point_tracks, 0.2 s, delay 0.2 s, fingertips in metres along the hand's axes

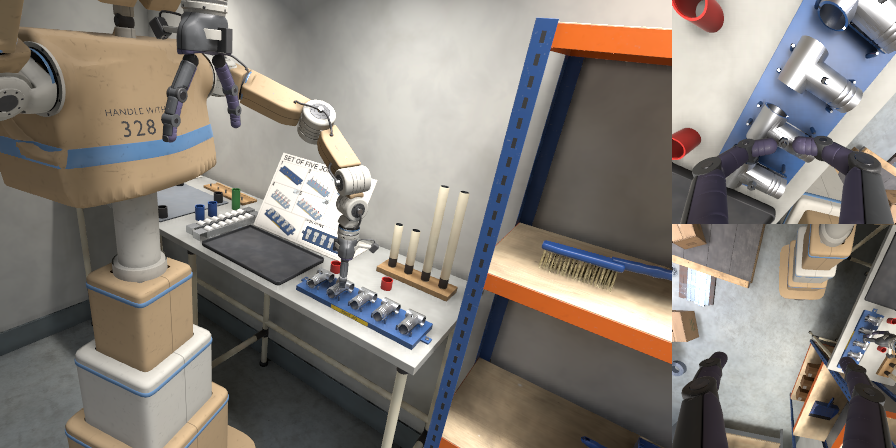R -191 -146 624, -11 91 39, 39 -32 86, 126, tips 0 -74 146, 0 74 147. L 16 168 1205, -11 91 39, -4 39 -92, 15, tips 0 17 129, 0 -15 130. Base. Camera 670, 10 -92 -39
0: (204.0, 35.1, 0.577)
1: (169.3, 130.4, 0.561)
2: (234.5, 118.3, 0.687)
3 thumb: (0.000, -0.074, 0.146)
4 index: (0.000, 0.074, 0.147)
10: (345.7, 244.2, 1.158)
11: (340.6, 285.1, 1.188)
12: (340.9, 278.8, 1.221)
13 thumb: (0.000, 0.017, 0.129)
14 index: (0.000, -0.015, 0.130)
base: (0.000, 0.000, 0.000)

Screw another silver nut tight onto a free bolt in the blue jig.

0: (204.2, 35.2, 0.577)
1: (169.4, 130.4, 0.561)
2: (234.5, 118.3, 0.687)
10: (345.5, 244.1, 1.158)
11: (345.1, 284.8, 1.193)
12: (335.8, 279.2, 1.215)
13 thumb: (0.000, 0.017, 0.130)
14 index: (0.000, -0.016, 0.130)
